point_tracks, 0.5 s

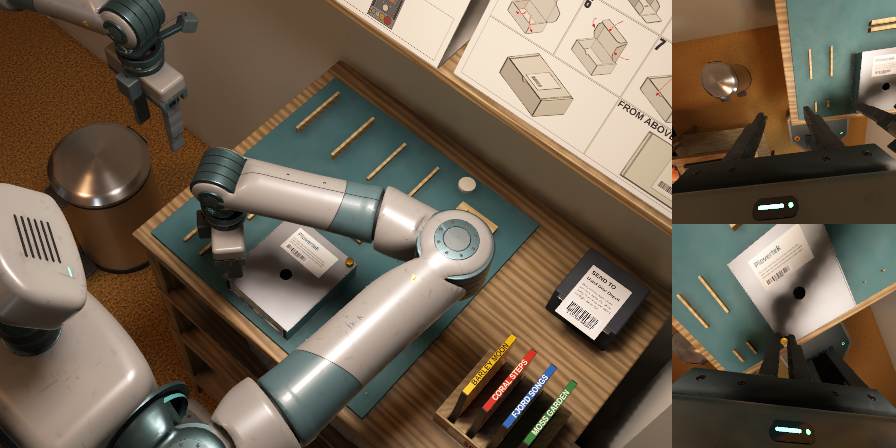R -168 69 1418, -3 51 86, 11 86 -50, 13. L -291 -157 1413, -3 51 86, 75 58 -32, 72. Base. Camera 1331, 3 -51 -86
0: (227.7, 227.9, 1.315)
1: (233.1, 255.6, 1.426)
2: (234.1, 273.4, 1.410)
10: (147.1, 80.3, 1.310)
11: (177.6, 143.3, 1.398)
12: (139.8, 112.8, 1.428)
base: (0.000, 0.000, 0.000)

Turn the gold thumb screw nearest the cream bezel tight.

0: (227.5, 228.7, 1.316)
1: (227.5, 256.1, 1.427)
2: (239.1, 273.4, 1.412)
10: (147.1, 80.4, 1.310)
11: (177.5, 143.3, 1.398)
12: (139.7, 112.8, 1.428)
